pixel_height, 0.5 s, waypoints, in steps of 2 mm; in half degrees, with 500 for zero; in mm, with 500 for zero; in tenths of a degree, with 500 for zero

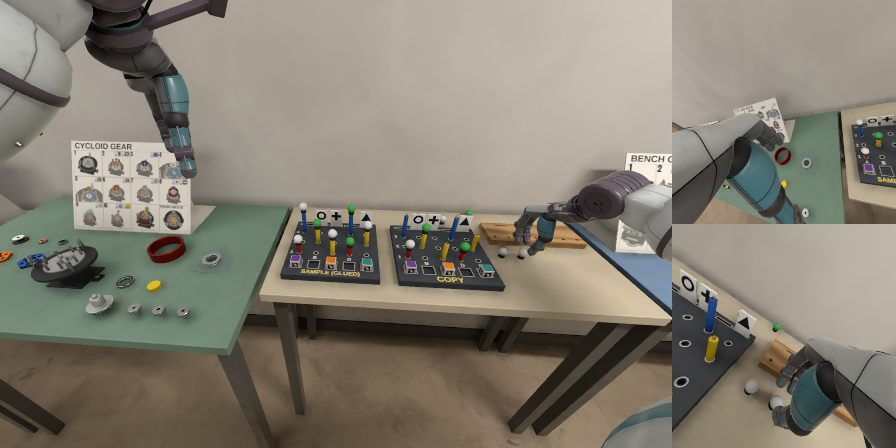R 558 476 599, 0 100 0, 7 0 100, 29, tips 21 33 153, 34 83 155, 9 83 154. L -249 143 419, 0 100 0, 50 0 -86, 119, tips 22 14 152, 30 -130 154, 6 -130 154. Base. Camera 1352, 0 56 83, 100 0 0

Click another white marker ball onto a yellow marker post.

R523249425500500500485t500508500i500491500m501493500 L182152604 B500500500
